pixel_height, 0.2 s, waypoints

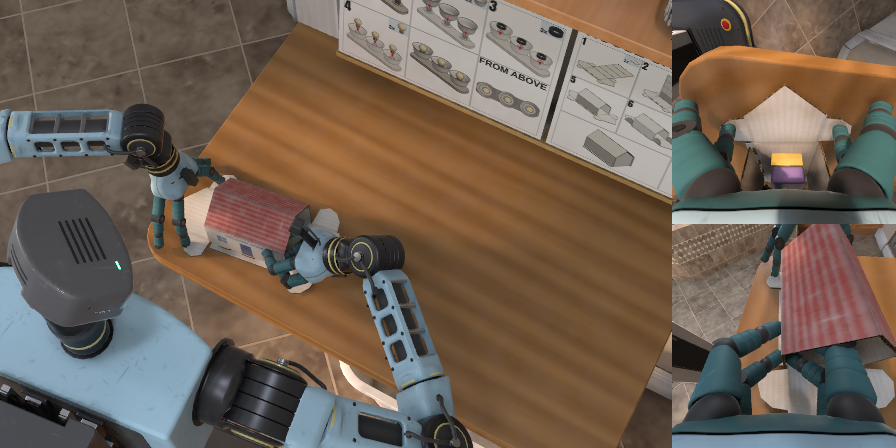R -173 1534 750, -76 57 30, 39 3 92, 0, tips 18 -8 127, 19 5 126, -19 6 126, -19 -7 126. L -326 1572 867, 21 97 -10, 41 0 91, 112, tips 19 89 118, 19 -89 117, -19 -66 131, -19 67 130. Camera 1582, -4 88 47, 100 5 0

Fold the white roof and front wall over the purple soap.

R276255046505500498500t500512494i500479486m500479486r500523485 L193208004500500502500t500500500i500501501m500506502r500493503
